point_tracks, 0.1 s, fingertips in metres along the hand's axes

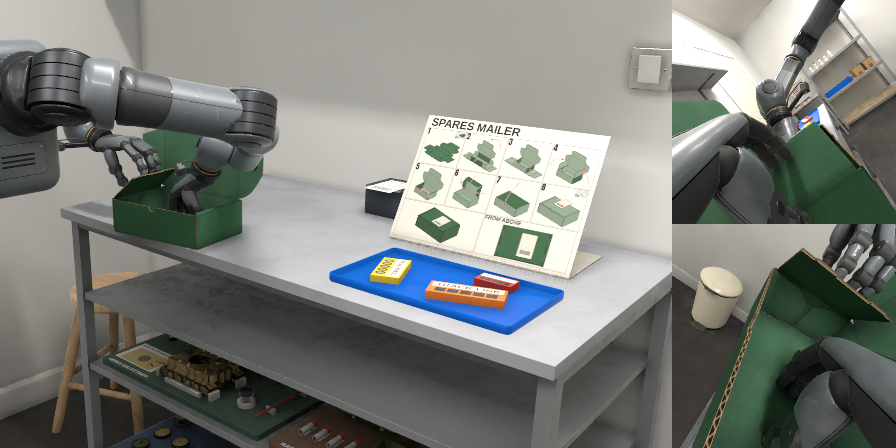R -331 7 1716, 2 97 24, -69 -17 71, 44, tips 17 17 124, 26 77 125, 6 77 124, -15 77 121. L -459 -105 1767, 48 88 -4, -72 42 55, 58, tips 16 -9 124, 27 -84 125, 6 -84 125, -16 -84 121. Base. Camera 1307, 2 -96 -28
0: (183.1, 173.1, 1.686)
1: (194.6, 228.4, 1.693)
2: (178.9, 223.6, 1.738)
3 thumb: (0.017, 0.017, 0.124)
4 index: (0.026, 0.077, 0.125)
5 middle: (0.006, 0.077, 0.124)
6 ring: (-0.015, 0.077, 0.121)
10: (111.2, 132.0, 1.773)
11: (125.7, 185.1, 1.789)
12: (145.3, 169.7, 1.746)
13 thumb: (0.016, -0.009, 0.124)
14 index: (0.027, -0.084, 0.125)
15 middle: (0.006, -0.084, 0.125)
16 ring: (-0.016, -0.084, 0.121)
base: (0.000, 0.000, 0.000)

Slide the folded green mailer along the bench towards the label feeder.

0: (182.6, 177.3, 1.690)
1: (195.7, 232.6, 1.693)
2: (178.5, 227.8, 1.743)
3 thumb: (0.016, 0.018, 0.124)
4 index: (0.027, 0.089, 0.126)
6 ring: (-0.015, 0.076, 0.121)
10: (119.2, 138.7, 1.767)
11: (131.1, 192.2, 1.789)
12: (151.3, 179.9, 1.747)
13 thumb: (0.017, -0.011, 0.124)
14 index: (0.027, -0.081, 0.125)
base: (0.000, 0.000, -0.001)
